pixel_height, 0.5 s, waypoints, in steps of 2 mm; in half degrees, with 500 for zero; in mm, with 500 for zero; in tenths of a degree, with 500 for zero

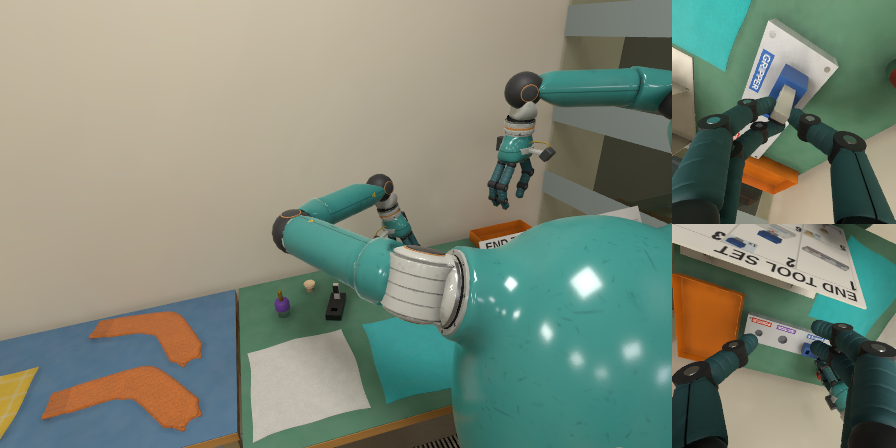R 361 401 837, -1 100 0, -82 -1 -57, 52, tips 0 -35 145, 12 35 147, -12 34 146. L 143 620 956, 30 95 1, -60 19 78, 5, tips 0 11 145, 12 -16 148, -12 -6 146. Base. Camera 1535, -5 46 89, 99 10 0

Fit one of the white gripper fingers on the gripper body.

R510195567500500500501t500500500i500500500m500499500 L408258456500500500529t500514500i500489499m500482501 B500500500
